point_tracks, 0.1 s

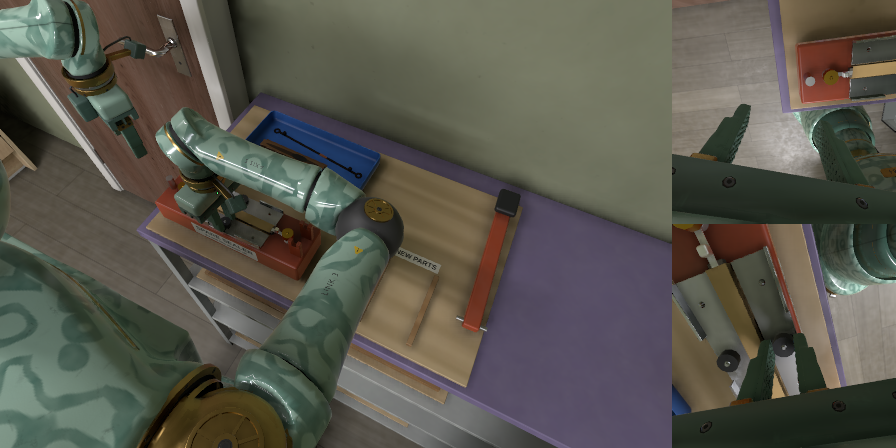R -211 -9 762, 0 54 84, -54 71 -46, 21. L -372 -153 726, -2 54 84, 69 62 -38, 66. Base. Camera 739, 1 -53 -85
0: (205.9, 177.9, 0.661)
1: (229.9, 210.7, 0.771)
2: (215.6, 225.9, 0.752)
10: (95.3, 82.3, 0.625)
11: (139.7, 151.0, 0.710)
12: (116.2, 125.2, 0.742)
base: (0.000, 0.000, 0.000)

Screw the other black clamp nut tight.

0: (205.7, 178.5, 0.660)
1: (226.5, 215.3, 0.766)
2: (218.6, 222.2, 0.757)
10: (95.3, 82.5, 0.624)
11: (139.7, 151.2, 0.709)
12: (116.1, 125.2, 0.742)
